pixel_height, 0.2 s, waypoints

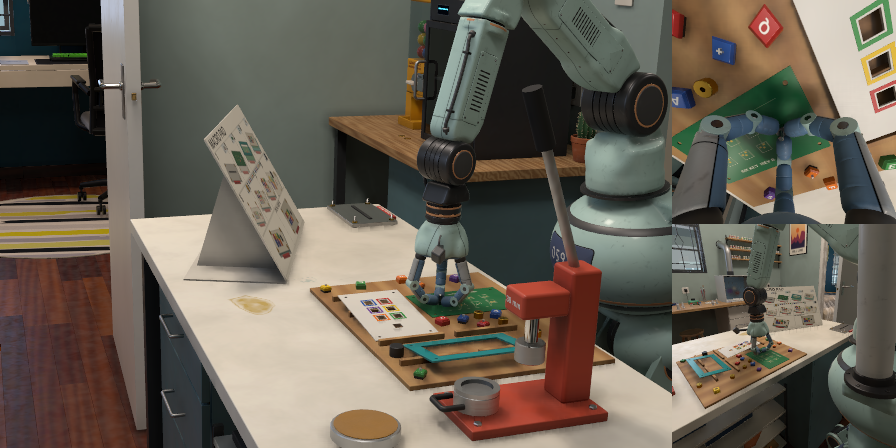R 190 580 1621, 0 100 1, -77 0 64, 10, tips 0 -15 133, 8 5 133, -13 8 133. Base. Camera 590, 1 26 96, 100 -2 0

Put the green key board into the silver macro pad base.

R437303010500500500490t500516490i486492487m518487485
